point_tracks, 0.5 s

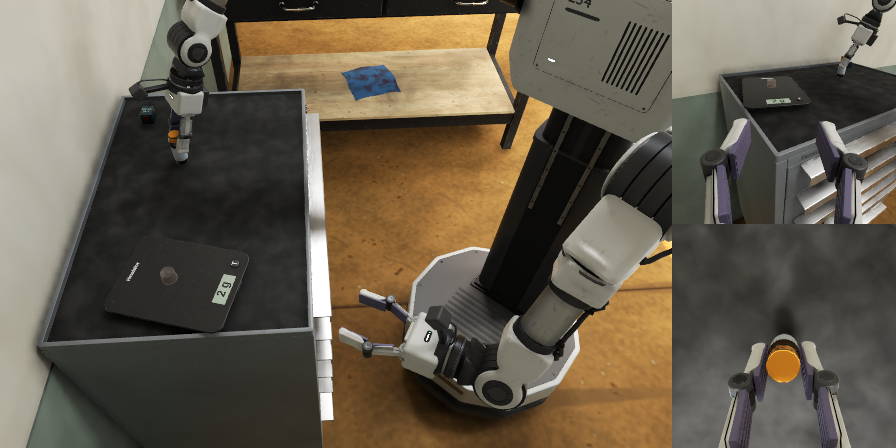R -339 -178 1076, -29 74 60, -56 -64 52, 28. L 32 140 753, -89 -31 32, 45 -70 56, 59. Camera 780, 0 -63 -78
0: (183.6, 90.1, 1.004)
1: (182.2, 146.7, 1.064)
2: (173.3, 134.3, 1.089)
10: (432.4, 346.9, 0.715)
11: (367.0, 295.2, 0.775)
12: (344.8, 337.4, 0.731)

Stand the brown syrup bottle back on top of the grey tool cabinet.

0: (184.4, 91.6, 1.007)
1: (185.3, 151.3, 1.061)
2: (171.8, 132.5, 1.099)
10: (432.5, 346.4, 0.715)
11: (367.2, 294.7, 0.776)
12: (344.9, 336.9, 0.731)
